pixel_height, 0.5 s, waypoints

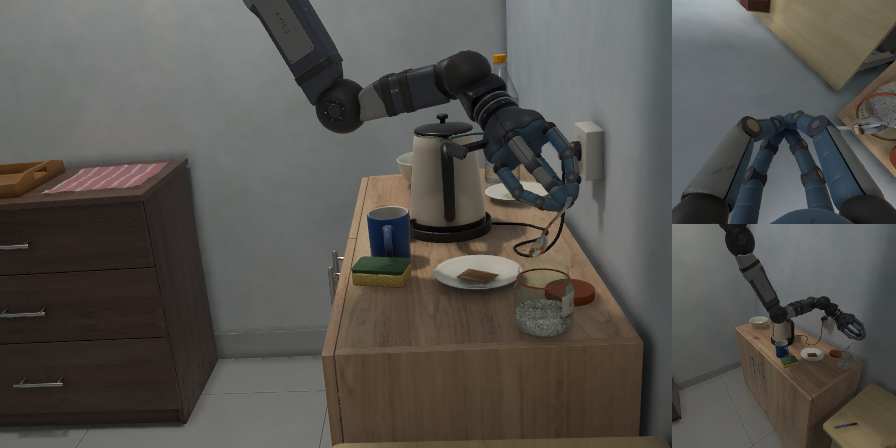R 267 280 874, 33 57 -75, 54 54 65, 0, tips 0 -7 147, 9 0 147, -1 9 147, -10 1 147. Base. Camera 497, -3 31 95, 100 10 0

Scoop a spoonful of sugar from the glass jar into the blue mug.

R566192220495497499499t500517489i475500483m501475483r525498484 B500500500
